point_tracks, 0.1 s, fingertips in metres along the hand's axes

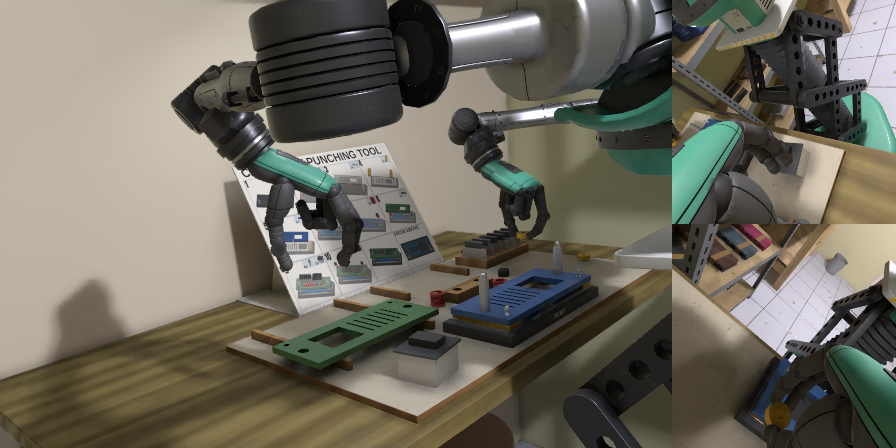R 344 12 1172, 9 98 19, 76 6 -65, 18, tips 15 30 124, 24 63 125, 6 64 125, -10 43 56, -22 42 51. L -26 39 761, 10 98 18, -99 11 -5, 53, tips 15 -13 124, 24 -81 125, 6 -81 125, -10 -40 66, -21 -39 60. Base. Camera 1178, -9 -98 -18
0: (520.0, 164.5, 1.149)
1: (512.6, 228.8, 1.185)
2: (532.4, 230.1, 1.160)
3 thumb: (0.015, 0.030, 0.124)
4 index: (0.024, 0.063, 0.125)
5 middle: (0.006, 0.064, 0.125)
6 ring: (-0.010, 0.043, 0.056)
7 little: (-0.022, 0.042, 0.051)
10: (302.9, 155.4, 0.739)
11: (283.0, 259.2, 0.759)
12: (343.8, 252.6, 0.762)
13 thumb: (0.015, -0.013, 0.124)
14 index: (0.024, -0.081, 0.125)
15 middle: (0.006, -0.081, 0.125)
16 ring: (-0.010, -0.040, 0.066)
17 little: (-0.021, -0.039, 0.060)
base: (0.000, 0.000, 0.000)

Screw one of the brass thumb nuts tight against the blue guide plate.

0: (525.9, 161.4, 1.138)
1: (522.1, 227.1, 1.166)
2: (535.2, 227.3, 1.154)
3 thumb: (0.016, 0.043, 0.120)
4 index: (0.023, 0.057, 0.123)
5 middle: (0.006, 0.058, 0.123)
7 little: (-0.021, 0.042, 0.051)
10: (303.0, 155.2, 0.739)
11: (283.0, 259.1, 0.759)
12: (343.8, 252.4, 0.762)
13 thumb: (0.015, -0.014, 0.124)
16 ring: (-0.010, -0.040, 0.065)
17 little: (-0.021, -0.039, 0.059)
